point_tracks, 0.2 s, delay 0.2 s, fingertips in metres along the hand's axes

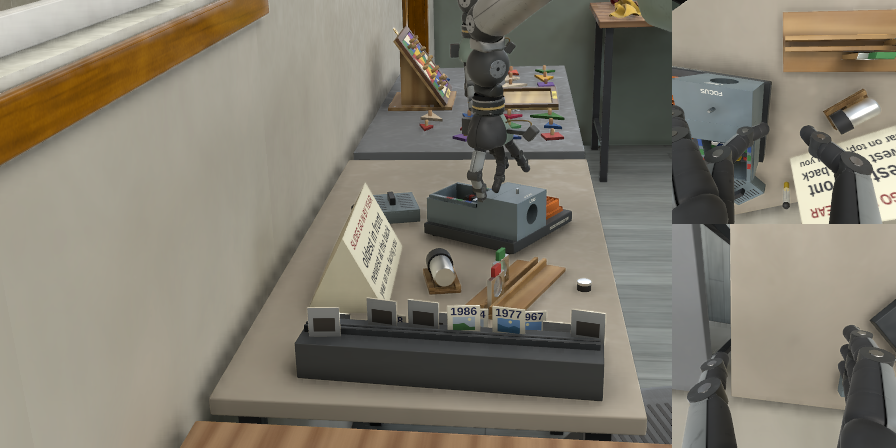R 334 -305 2288, 6 94 34, 8 33 -94, 126, tips 0 -75 145, 23 74 147, 0 74 147, -23 74 147. L 289 -68 1789, 7 93 37, -61 33 -72, 35, tips 0 28 145, 23 -104 128, 0 -25 147, -23 -103 128. Base. Camera 702, -6 -94 -34
0: (473.4, 46.4, 2.248)
1: (467.4, 90.3, 2.357)
2: (480.5, 102.8, 2.220)
3 thumb: (0.000, -0.075, 0.145)
4 index: (0.023, 0.074, 0.147)
5 middle: (0.000, 0.074, 0.147)
6 ring: (-0.023, 0.074, 0.147)
10: (487.6, 125.5, 1.744)
11: (481.0, 191.4, 1.769)
12: (495.5, 182.4, 1.809)
13 thumb: (0.000, 0.028, 0.145)
14 index: (0.023, -0.104, 0.128)
15 middle: (0.000, -0.025, 0.147)
16 ring: (-0.023, -0.103, 0.128)
base: (0.000, 0.000, 0.000)

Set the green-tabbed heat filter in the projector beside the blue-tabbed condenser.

0: (473.5, 46.5, 2.249)
1: (467.4, 90.4, 2.358)
2: (480.5, 102.8, 2.220)
10: (496.9, 151.3, 1.649)
11: (489.7, 221.1, 1.669)
12: (503.3, 211.5, 1.712)
16 ring: (-0.023, -0.103, 0.129)
